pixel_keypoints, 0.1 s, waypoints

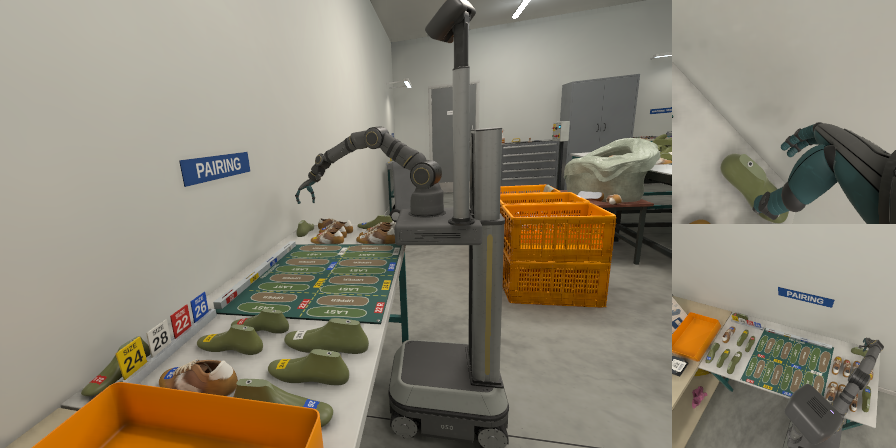R -148 -113 1703, 10 97 24, -97 3 26, 64, tips 13 1 104, 18 78 105, 3 78 105. Base. Camera 464, -9 -97 -24

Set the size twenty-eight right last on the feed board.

R465438521475473520461473521t500500500i500500500m500500500 B500500500
